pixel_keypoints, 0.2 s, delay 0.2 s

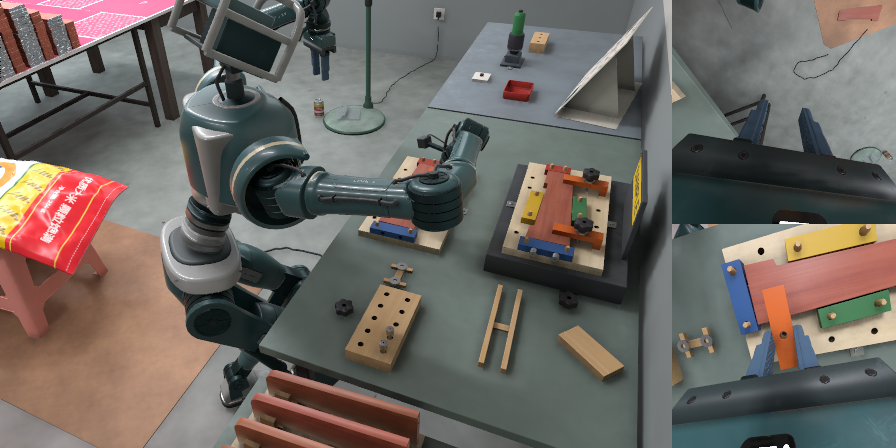R 220 -44 1286, -29 67 69, 41 -56 72, 25. L -45 -444 1618, 3 80 60, -52 -50 69, 41. Base. Camera 1605, -3 -80 -60

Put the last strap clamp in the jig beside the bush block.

R613429512590487519593480505 L482213500
